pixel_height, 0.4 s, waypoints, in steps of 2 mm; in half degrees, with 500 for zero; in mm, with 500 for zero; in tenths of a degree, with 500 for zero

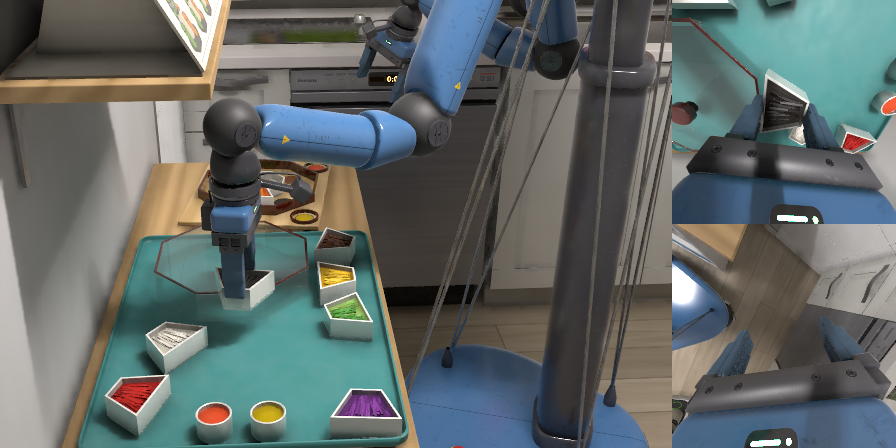R 97 563 1842, -32 93 16, -66 -34 66, 94. L -133 597 1036, 0 100 0, -11 0 -99, 56. Base. Camera 1479, 0 44 90, 100 0 0

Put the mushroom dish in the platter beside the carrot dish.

R377083458499499499500 L208253451500566500492 B500500500
